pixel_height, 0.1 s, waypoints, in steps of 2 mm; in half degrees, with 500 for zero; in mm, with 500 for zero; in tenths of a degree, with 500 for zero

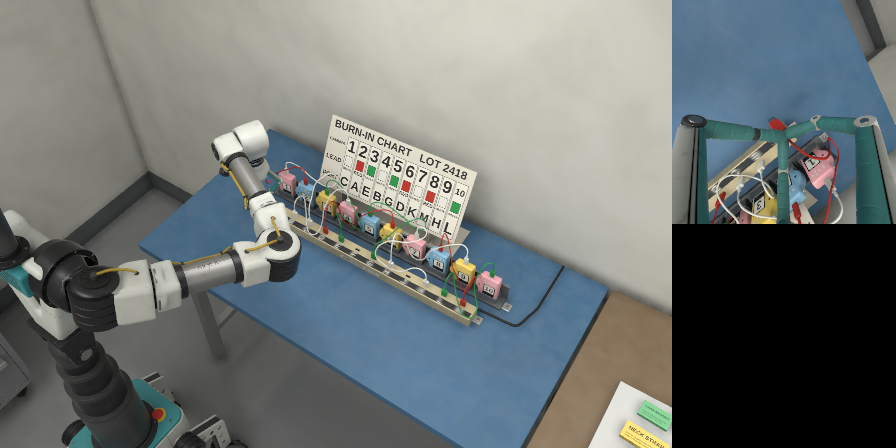R -292 1424 1337, -10 98 16, 24 -13 96, 0, tips 0 -3 165, 7 3 167, -7 3 167. Base. Camera 2300, -3 75 66, 100 4 0

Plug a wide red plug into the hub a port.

R268197440530482492500t500505498i490495494m511495494 B500500500
